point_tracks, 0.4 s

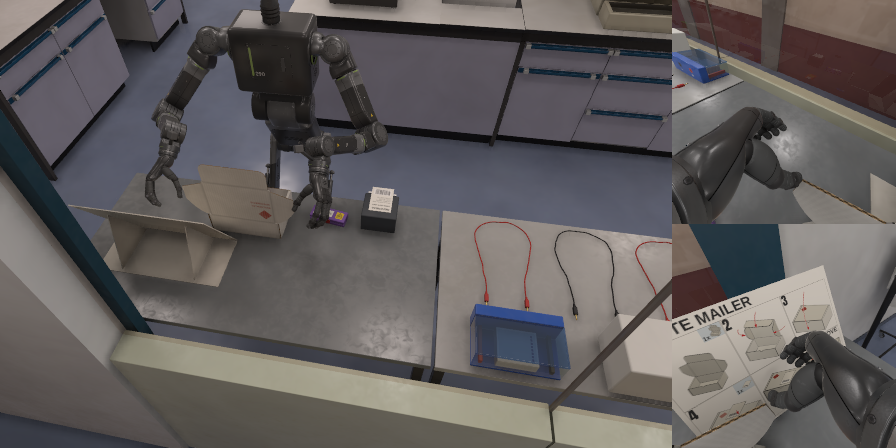R -539 -82 1475, 38 91 14, -85 41 -33, 54, tips 15 12 124, 21 81 125, 4 81 126, -12 82 121, -27 84 109. L -101 -25 1413, -55 79 26, -61 -59 53, 71, tips 15 -4 125, 21 -91 126, 4 -90 126, -12 -91 122, -28 -92 108. Base. Camera 1236, -2 -65 -76
0: (151.2, 162.8, 1.458)
1: (178.7, 193.1, 1.487)
2: (156.4, 202.0, 1.463)
3: (0.015, 0.012, 0.124)
4: (0.021, 0.081, 0.125)
5: (0.004, 0.081, 0.126)
6: (-0.012, 0.082, 0.121)
7: (-0.027, 0.084, 0.109)
10: (323.2, 183.1, 1.381)
11: (293.8, 206.4, 1.437)
12: (310.7, 223.7, 1.389)
13: (0.015, -0.004, 0.125)
14: (0.021, -0.091, 0.126)
15: (0.004, -0.090, 0.126)
16: (-0.012, -0.091, 0.122)
17: (-0.028, -0.092, 0.108)
base: (0.000, 0.000, 0.000)

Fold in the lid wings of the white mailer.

0: (152.3, 162.5, 1.460)
1: (179.8, 192.7, 1.489)
2: (157.5, 201.7, 1.464)
7: (-0.027, 0.083, 0.109)
10: (321.8, 182.4, 1.384)
11: (292.9, 206.0, 1.438)
12: (309.1, 222.6, 1.392)
13: (0.015, -0.007, 0.125)
14: (0.021, -0.087, 0.126)
15: (0.004, -0.085, 0.126)
16: (-0.013, -0.086, 0.122)
17: (-0.028, -0.087, 0.109)
